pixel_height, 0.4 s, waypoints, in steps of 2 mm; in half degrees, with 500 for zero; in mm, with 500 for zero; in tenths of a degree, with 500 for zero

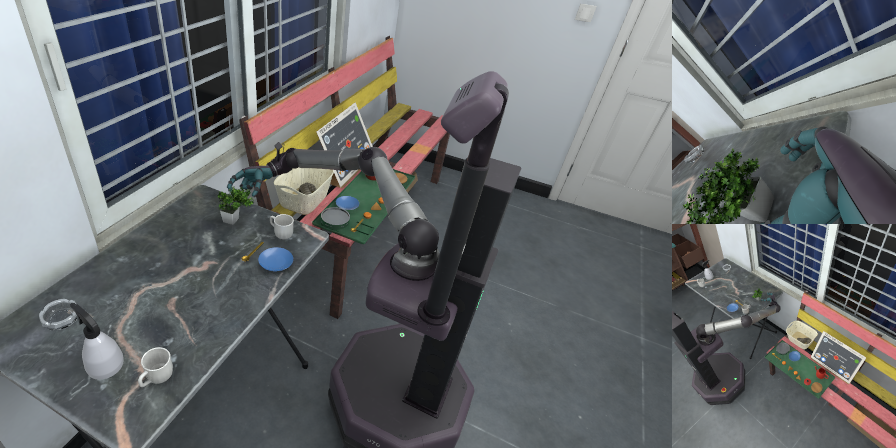R -277 958 1390, -31 35 -88, -94 0 33, 83, tips 15 -2 124, 24 96 125, 7 95 126, -10 40 66, -21 39 59. Base. Camera 1771, 4 62 79, 100 -7 0

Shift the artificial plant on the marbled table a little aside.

R231207392499500500499t500500500i500500500m500500500r500500500l500500499 B500500500
